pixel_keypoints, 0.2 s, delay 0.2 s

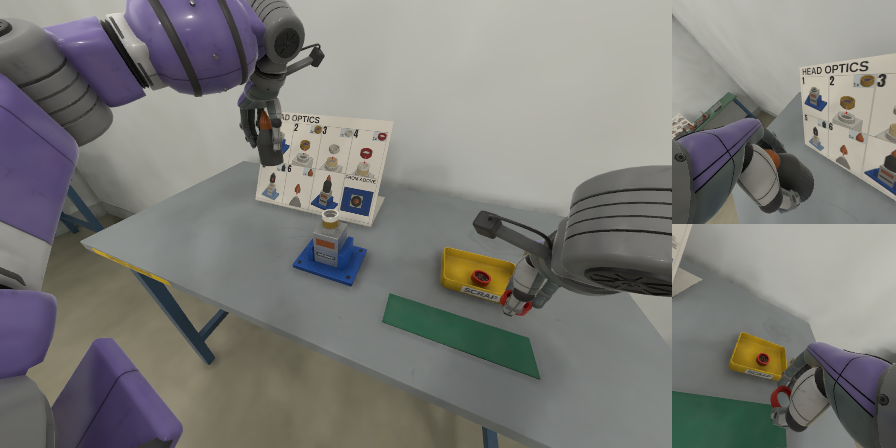R 268 112 337, 0 80 60, 70 -43 57, 28, tips 14 26 124, 21 68 125, 4 70 125, -12 63 122. L -154 -186 516, 0 80 59, 71 42 -57, 46, tips 14 -16 124, 21 -77 125, 4 -77 125, -12 -70 122. Base. Camera 1223, 0 -81 -59

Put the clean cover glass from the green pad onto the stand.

R643451594614558582616539567t502513497i499491498m500495499r500500500 L422286500439382509427375492t502477495i499515497m500508498
